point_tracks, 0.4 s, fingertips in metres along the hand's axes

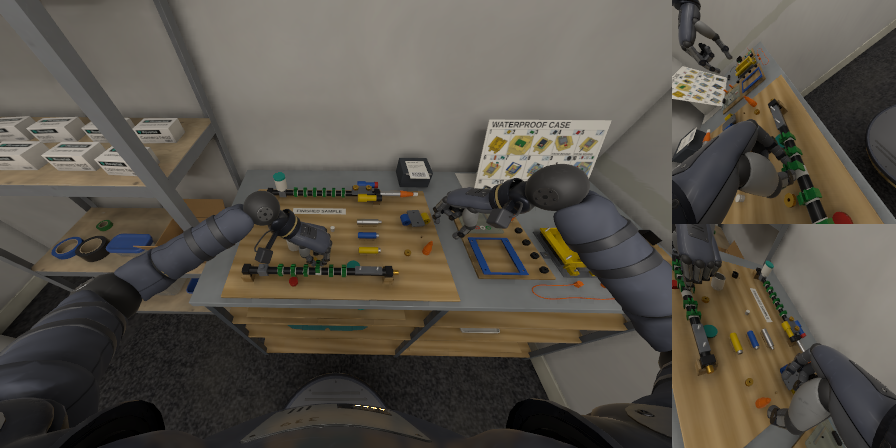R 274 7 554, 0 64 77, -58 -63 52, 25, tips 15 19 124, 15 75 125, 6 43 74, -10 40 66, -22 39 59. L -49 105 608, 1 65 76, -100 0 1, 0, tips 15 -35 125, 16 -57 126, 7 -45 63, -10 -42 56, -22 -41 51. Base. Head 0 50. Camera 630, 0 -64 -77
0: (468.4, 189.4, 0.461)
1: (453.8, 231.9, 0.542)
2: (438.6, 220.2, 0.566)
3 thumb: (0.015, 0.019, 0.124)
4 index: (0.015, 0.075, 0.125)
5 middle: (0.006, 0.043, 0.074)
6 ring: (-0.010, 0.040, 0.066)
7 little: (-0.022, 0.039, 0.059)
10: (313.3, 234.7, 0.516)
11: (313.2, 261.6, 0.608)
12: (320.7, 261.6, 0.607)
13 thumb: (0.015, -0.035, 0.125)
14 index: (0.016, -0.057, 0.126)
15 middle: (0.007, -0.045, 0.063)
16 ring: (-0.010, -0.042, 0.056)
17 little: (-0.022, -0.041, 0.051)
base: (0.000, 0.000, 0.000)
head: (-0.003, 0.873)

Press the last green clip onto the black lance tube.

0: (468.3, 189.4, 0.461)
1: (453.7, 231.8, 0.542)
2: (438.5, 220.2, 0.565)
4 index: (0.014, 0.074, 0.125)
5 middle: (0.007, 0.043, 0.074)
7 little: (-0.021, 0.039, 0.059)
10: (313.0, 239.3, 0.531)
11: (313.4, 265.0, 0.622)
12: (320.6, 264.8, 0.622)
13 thumb: (0.017, -0.048, 0.120)
14 index: (0.018, -0.045, 0.121)
16 ring: (-0.011, -0.042, 0.056)
head: (0.000, 0.873)
